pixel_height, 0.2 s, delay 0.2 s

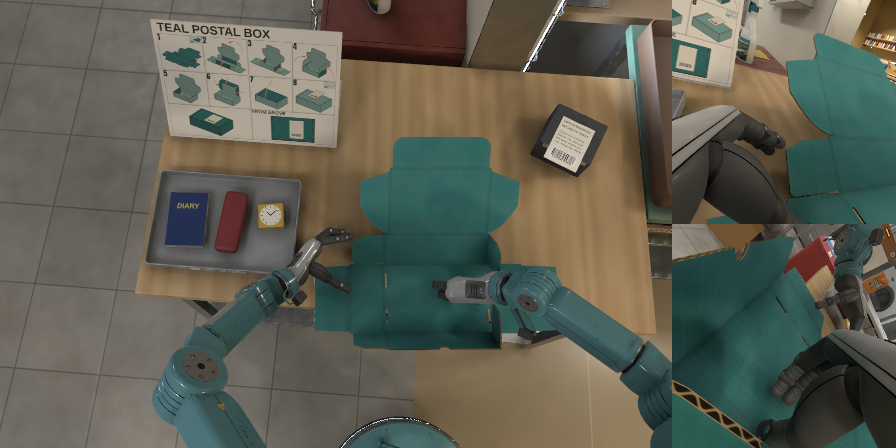R 260 1231 249, -1 96 26, -100 -2 4, 26, tips 15 25 124, 21 65 125, 4 68 126. L 28 1218 308, 86 50 -1, -2 1 -100, 96, tips 15 13 123, 21 -102 125, 4 -106 125. Base. Camera 1249, 0 95 31, 100 0 0

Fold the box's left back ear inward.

R455290004499500499502t500500500i500505501m500500500 L369280042500499499500t500499500i500497499m500501500 B500500500
